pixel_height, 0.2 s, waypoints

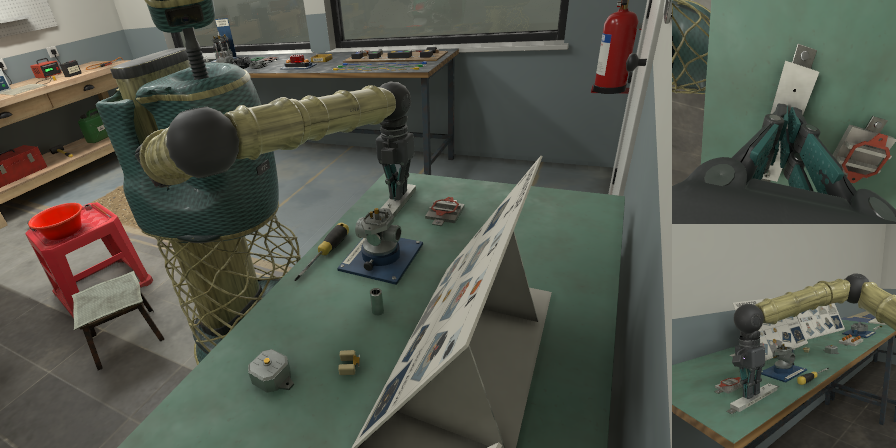R 90 539 1036, 0 100 0, 87 0 -49, 3. Camera 574, -7 51 86, 99 13 0

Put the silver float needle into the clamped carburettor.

R397186044500500500497
